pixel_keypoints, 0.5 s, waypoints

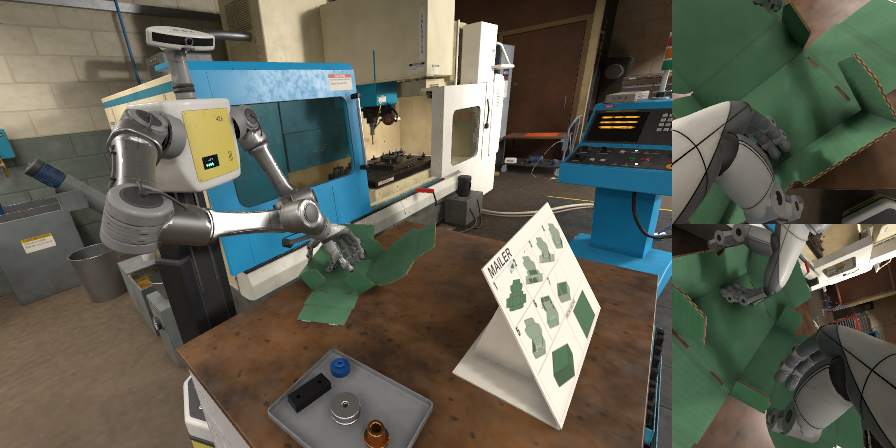R 45 114 911, 55 82 16, 29 -37 88, 32, tips 15 27 134, 25 75 135, 6 75 135, -11 75 131. L -57 140 1103, -24 87 44, -93 -34 16, 54, tips 13 -16 134, 25 -86 135, 6 -86 135, -11 -87 131. Base. Camera 1404, -9 -93 -36

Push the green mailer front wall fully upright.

R492507500512563504517552496t500500500i500499500m500500500r500500500 L492516499475553499492564501t501495500i500505500m500505500r500505500 B500500500
